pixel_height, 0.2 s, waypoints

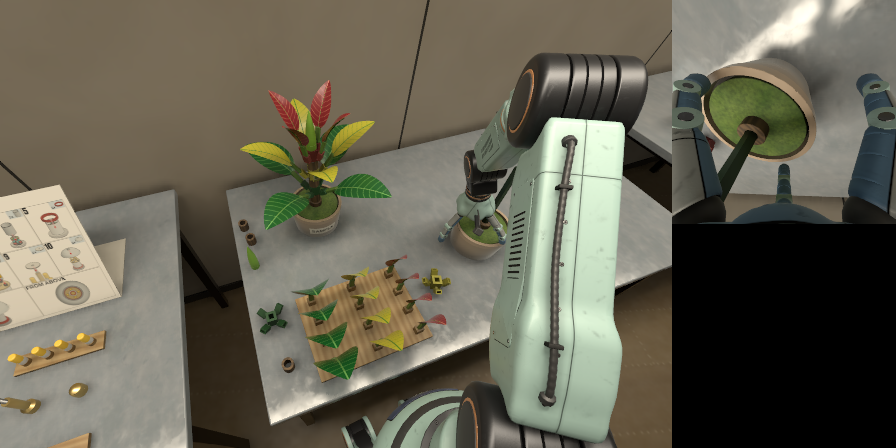R 383 715 534, 22 97 5, -75 13 65, 142, tips 0 -90 142, 78 45 142, -79 46 141. Base. Head -20 53. Camera 811, 0 80 60, 100 0 0

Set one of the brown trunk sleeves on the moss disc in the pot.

R469222115500501500500t500500500i500500500m501499501 B500500500
